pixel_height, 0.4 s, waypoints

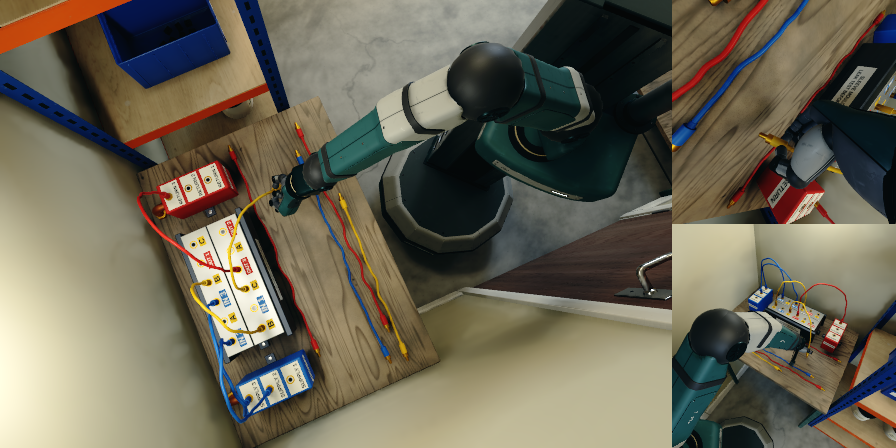R -170 975 207, -65 60 47, -9 55 -83, 0, tips 19 35 106, 18 57 108, 7 43 64. Base. Camera 1032, -1 99 12, 100 1 0

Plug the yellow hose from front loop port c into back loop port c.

R265195111485505523501t503524482i506477482m500501499
